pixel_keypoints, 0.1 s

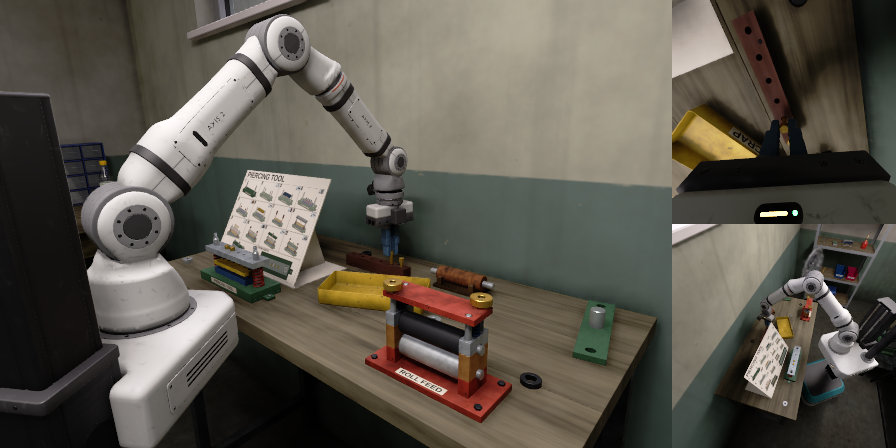R 138 66 1051, 5 97 25, 88 -16 45, 12. Base. Camera 402, -5 -97 -25

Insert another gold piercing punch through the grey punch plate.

R552459496550530498556528493 B500500500
